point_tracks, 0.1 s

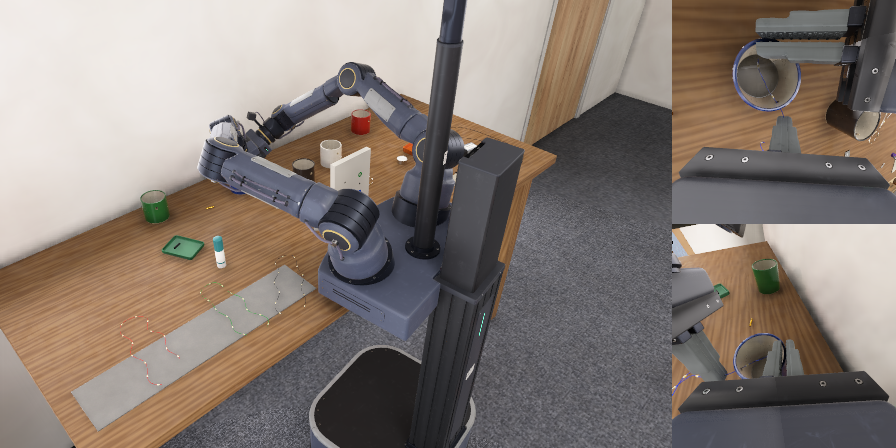R -332 -197 1792, -73 69 -4, -53 -52 67, 6. L -263 -146 1744, 26 56 79, 81 -57 14, 0. Base. Camera 1011, 1 -80 -61
0: (260.6, 138.0, 1.798)
1: (235.4, 164.6, 1.784)
2: (232.2, 161.1, 1.801)
10: (237.8, 152.4, 1.650)
11: (255.3, 175.6, 1.745)
12: (250.1, 179.1, 1.743)
base: (0.000, 0.000, 0.000)

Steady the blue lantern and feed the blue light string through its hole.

10: (236.8, 152.3, 1.654)
11: (254.3, 175.5, 1.749)
12: (249.1, 179.0, 1.747)
